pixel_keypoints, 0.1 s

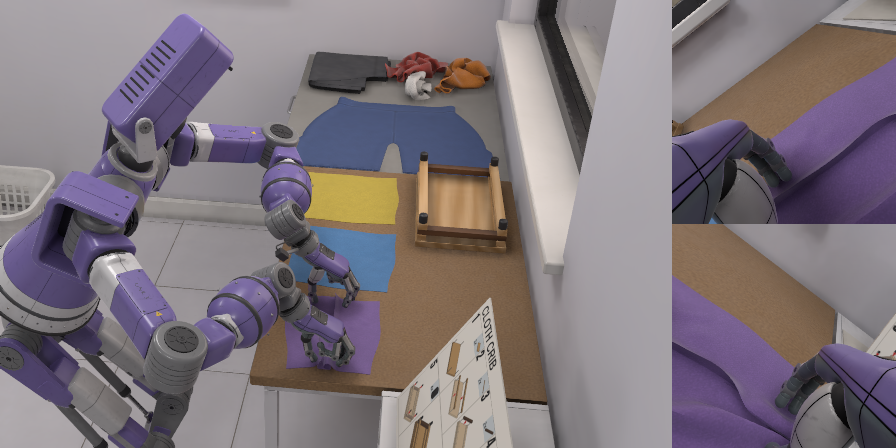R -23 276 1800, -2 85 53, 100 6 -5, 36, tips 16 25 123, 23 75 125, 6 77 123, -10 40 64. L -10 170 1969, -2 85 53, -100 -6 5, 54, tips 14 -10 124, 23 -79 125, 6 -81 125, -10 -41 65. Base. Camera 1209, 3 -85 -53

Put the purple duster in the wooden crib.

R490630500484698500494699501t502529491i499482496m500483497r500500497 L496546501491611500500612502t504456488i499521496m499522494r500500497 B500500500
